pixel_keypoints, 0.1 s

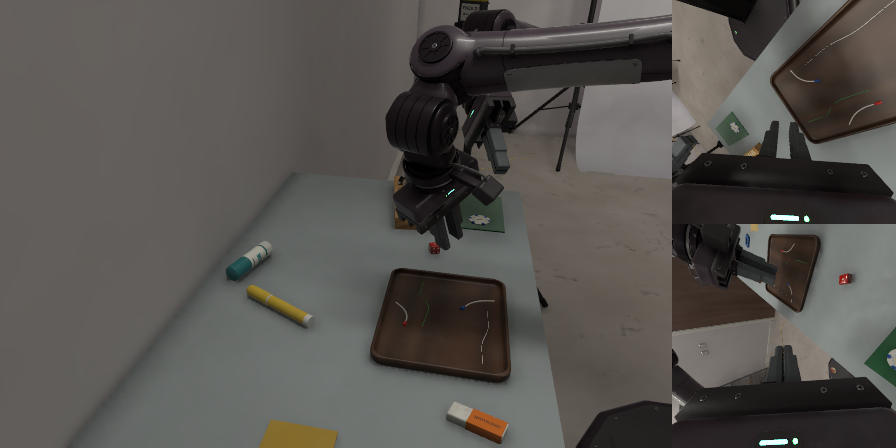R 264 -95 898, 9 87 -49, -13 50 86, 1. L 160 16 796, 29 63 72, -76 61 -23, 15. Camera 462, 0 -90 -44

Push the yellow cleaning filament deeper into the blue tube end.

R653332480669415479662429485 L598428497602517507614490511
